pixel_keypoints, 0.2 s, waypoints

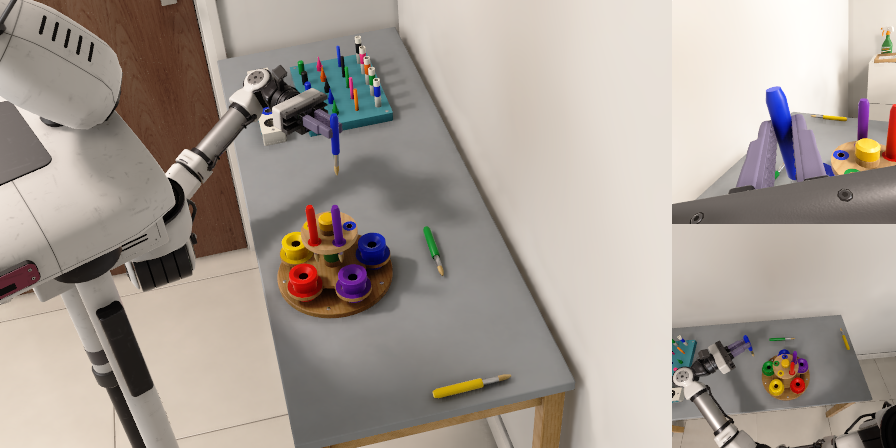R -8 -188 1820, 67 45 -59, -74 44 -50, 16. Base. Camera 1334, -10 -74 -67

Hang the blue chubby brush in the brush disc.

R459341483503371481492381483 B500500500
